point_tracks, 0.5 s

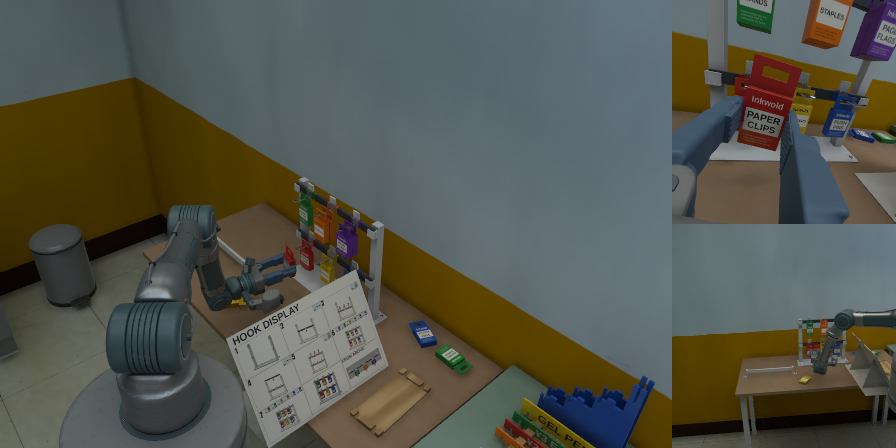R -140 143 1795, 86 -27 43, 50 55 -66, 49. Base. Camera 1240, 1 -84 -55
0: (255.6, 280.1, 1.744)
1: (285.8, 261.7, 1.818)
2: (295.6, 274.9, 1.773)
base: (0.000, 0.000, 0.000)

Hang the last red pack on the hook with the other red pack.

0: (262.6, 281.9, 1.778)
1: (287.5, 262.3, 1.864)
2: (299.5, 271.6, 1.823)
